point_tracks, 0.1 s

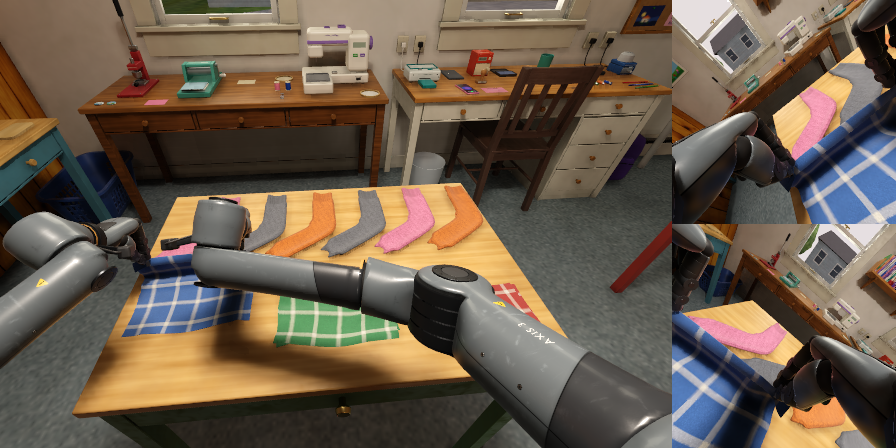R -223 50 693, -4 66 75, -20 -74 64, 0, tips 16 39 124, 24 50 125, 6 49 124, -14 43 56. L -414 67 670, -2 63 77, 10 77 -63, 0, tips 15 -39 124, 23 -46 123, 6 -47 125, -14 -43 56. Base. Head -5 41. Camera 687, 0 -75 -66
0: (221.4, 207.7, 0.603)
1: (234.2, 249.0, 0.686)
2: (234.3, 241.9, 0.699)
3: (0.016, 0.039, 0.124)
4: (0.024, 0.050, 0.125)
5: (0.006, 0.049, 0.124)
6: (-0.014, 0.043, 0.056)
10: (111.5, 218.4, 0.577)
11: (140.3, 258.4, 0.664)
12: (143.0, 250.6, 0.676)
13: (0.015, -0.039, 0.124)
14: (0.023, -0.046, 0.123)
15: (0.006, -0.047, 0.125)
16: (-0.014, -0.043, 0.056)
base: (0.000, 0.000, 0.000)
head: (-0.089, 0.721)

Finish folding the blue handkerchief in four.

0: (219.8, 207.6, 0.594)
1: (233.3, 251.6, 0.673)
2: (233.5, 244.6, 0.687)
3: (0.019, 0.061, 0.115)
4: (0.023, 0.038, 0.120)
5: (0.006, 0.041, 0.120)
6: (-0.013, 0.043, 0.056)
10: (108.8, 218.7, 0.568)
11: (136.8, 262.0, 0.649)
12: (139.9, 254.3, 0.663)
13: (0.019, -0.061, 0.115)
14: (0.023, -0.038, 0.120)
15: (0.006, -0.039, 0.119)
16: (-0.013, -0.042, 0.057)
